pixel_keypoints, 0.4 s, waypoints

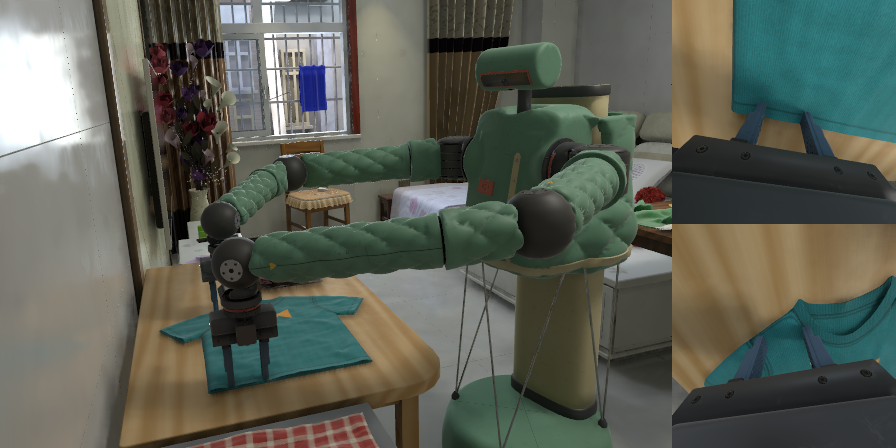R -255 194 1255, 5 97 24, 96 -11 27, 50. L -156 267 935, 4 97 24, 96 -11 27, 49. Camera 493, -5 -97 -24

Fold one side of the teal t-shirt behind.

R388551501 L406633501
